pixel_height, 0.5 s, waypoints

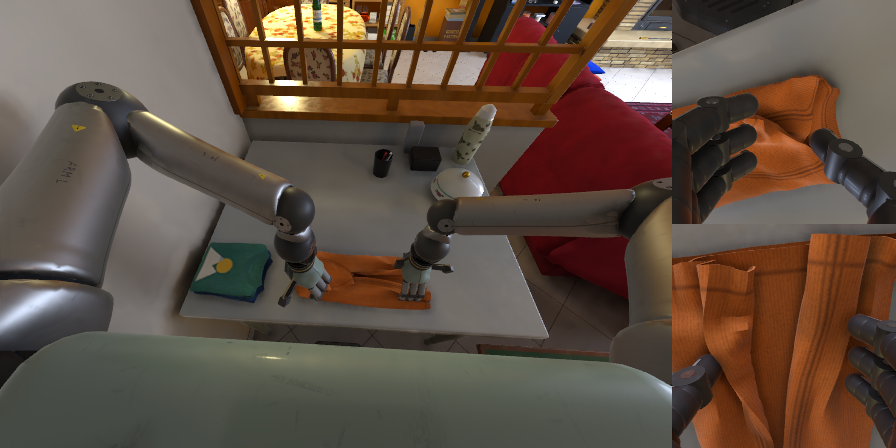R 220 687 247, 0 100 0, -6 0 -100, 87, tips 0 -53 145, 23 50 146, 0 52 147, -23 51 146. L -76 601 207, 0 100 0, -89 0 46, 36, tips 0 27 145, 23 -26 146, 0 -27 147, -23 -26 147. Base. Head 3 56. Camera 721, 0 83 56, 100 0 0

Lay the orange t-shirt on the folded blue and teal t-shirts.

R405279034500500500491t500504500i500495500m500494500r500495500 L307282120t500501500i500500500m500500500r500500500 B500500500
